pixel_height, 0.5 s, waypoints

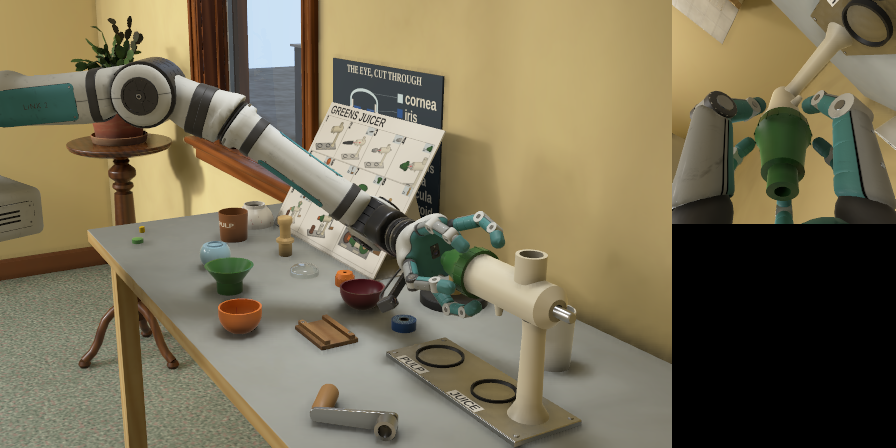R 185 372 1041, 48 0 -87, 84 -26 47, 78, tips 0 -47 146, 44 -14 147, 27 38 146, -28 39 146, -45 -15 146. Base. Camera 532, 0 28 96, 100 0 0

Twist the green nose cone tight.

R474270160441500607500t500500500i500500500m499499500r500500500
